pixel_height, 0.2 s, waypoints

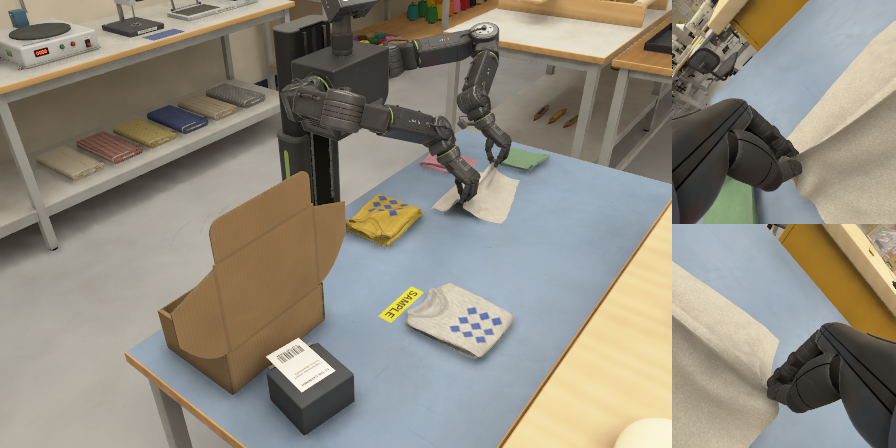R 320 824 1378, 0 100 0, 84 0 -54, 0, tips 13 31 104, 18 37 104, 3 38 105, -11 38 102, -24 40 92. L 444 823 1566, 0 100 0, -82 0 57, 0, tips 14 -30 104, 18 -42 105, 4 -36 104, -11 -38 102, -23 -40 92. Base. Camera 882, -2 55 84, 100 4 0

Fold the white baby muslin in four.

R458173118500506501500t502519492i498492496m501495498r500501500l500500500 L493142119501506501500t500482493i498513494m500502499r500499500l500500500 B501501500
